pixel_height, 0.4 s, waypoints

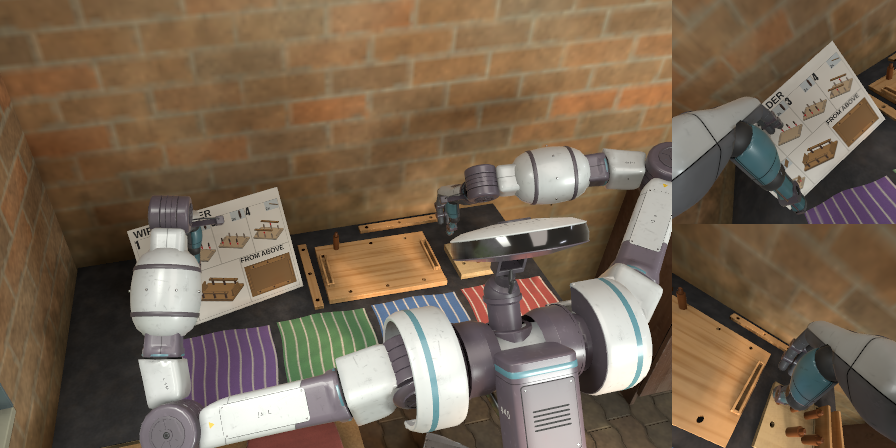R 313 1114 1356, -2 100 0, -22 0 98, 30, tips 21 33 153, 30 83 154, 6 83 155. L -364 1015 1123, 0 100 0, 22 0 -97, 119, tips 21 14 152, 30 -130 154, 6 -130 154. Base. Camera 1261, -1 63 77, 100 1 0

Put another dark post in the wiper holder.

R478236120500500498501t500499500i500500500m500500500 L194253247500500500500
